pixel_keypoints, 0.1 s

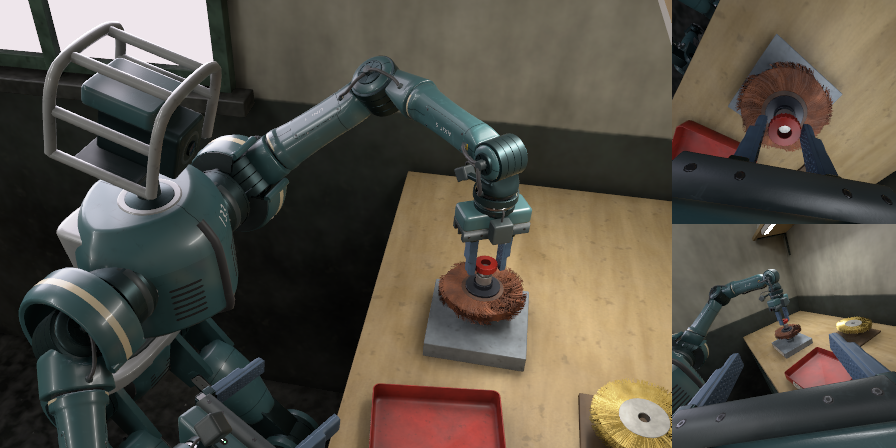R -52 200 851, 66 -41 63, 75 44 -50, 110. L 248 66 1223, 2 79 61, 98 -14 16, 43. Base. Camera 1800, -2 -80 -60

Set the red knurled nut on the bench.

R375849500 L655470499665553499629560499 B500500500
